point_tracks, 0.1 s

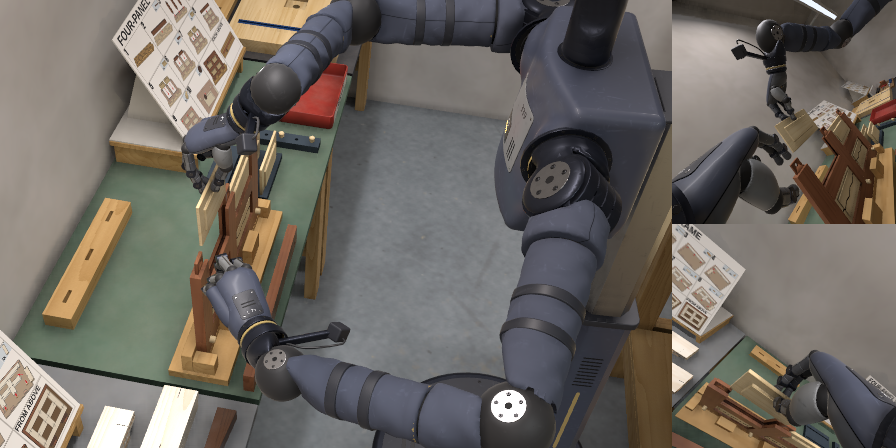R -203 -64 1384, -6 70 71, -98 -16 8, 1, tips 15 38 124, 24 54 126, 6 54 125, -10 41 56, -22 41 51. L -159 98 1320, -37 3 93, 28 95 9, 35, tips 15 -22 125, 24 -72 126, 6 -72 125, -9 -40 66, -21 -39 60. Camera 2125, 5 -70 -71
0: (204.1, 124.2, 1.299)
1: (214.4, 184.1, 1.383)
2: (201.5, 182.0, 1.385)
3: (0.015, 0.038, 0.124)
4: (0.024, 0.054, 0.126)
5: (0.006, 0.054, 0.125)
6: (-0.010, 0.041, 0.056)
7: (-0.022, 0.041, 0.051)
10: (252.8, 291.0, 1.208)
11: (235.8, 304.4, 1.322)
12: (225.2, 270.2, 1.317)
13: (0.015, -0.022, 0.125)
14: (0.024, -0.072, 0.126)
15: (0.006, -0.072, 0.125)
16: (-0.009, -0.040, 0.066)
17: (-0.021, -0.039, 0.060)

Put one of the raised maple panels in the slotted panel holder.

0: (204.2, 119.1, 1.293)
1: (214.1, 179.5, 1.378)
2: (201.9, 177.5, 1.379)
3: (0.016, 0.049, 0.120)
4: (0.022, 0.049, 0.123)
5: (0.006, 0.049, 0.123)
6: (-0.010, 0.043, 0.055)
7: (-0.021, 0.041, 0.052)
10: (253.0, 290.9, 1.208)
11: (236.0, 304.3, 1.322)
12: (225.4, 270.2, 1.317)
14: (0.024, -0.071, 0.126)
15: (0.006, -0.071, 0.125)
16: (-0.010, -0.040, 0.066)
